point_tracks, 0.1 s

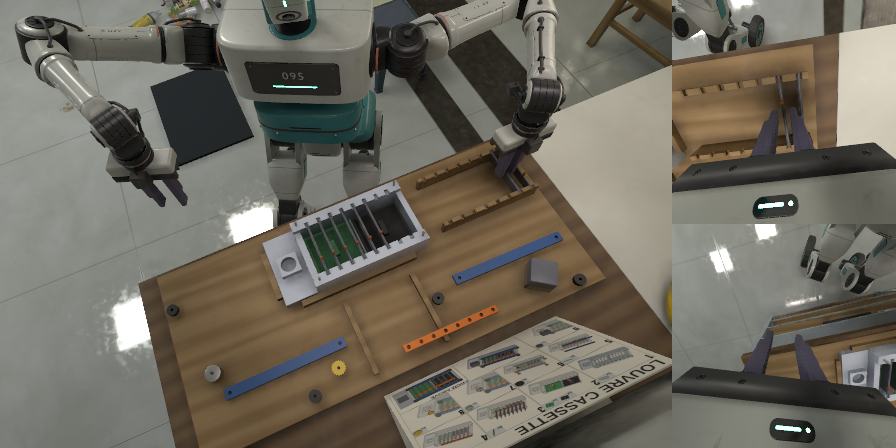R -375 -56 1013, 7 44 90, 100 -6 -5, 40. L 420 -136 1097, 7 44 89, 91 -39 12, 21. Base. Camera 1006, -7 -44 -89
0: (147.8, 169.9, 0.906)
1: (158.4, 199.4, 1.015)
2: (184.0, 197.9, 1.012)
10: (519.2, 138.5, 0.989)
11: (511.6, 165.0, 1.099)
12: (497.2, 171.2, 1.094)
base: (0.000, 0.000, 0.000)

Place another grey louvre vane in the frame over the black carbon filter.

0: (147.8, 170.0, 0.906)
1: (158.4, 199.5, 1.015)
2: (184.0, 198.0, 1.012)
10: (518.2, 139.3, 0.992)
11: (507.6, 167.2, 1.100)
12: (500.5, 170.3, 1.098)
